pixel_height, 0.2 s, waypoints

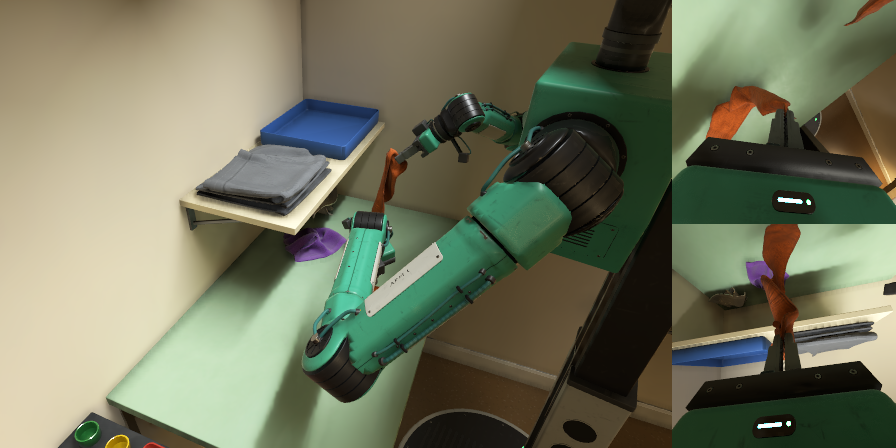R 184 515 1078, -65 71 27, -38 0 -93, 4. L 106 758 854, 10 96 24, 91 -19 36, 2. Base. Camera 953, 1 56 83, 100 -2 0

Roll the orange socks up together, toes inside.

R400156438500500500501 L372279193509548512502 B500500500
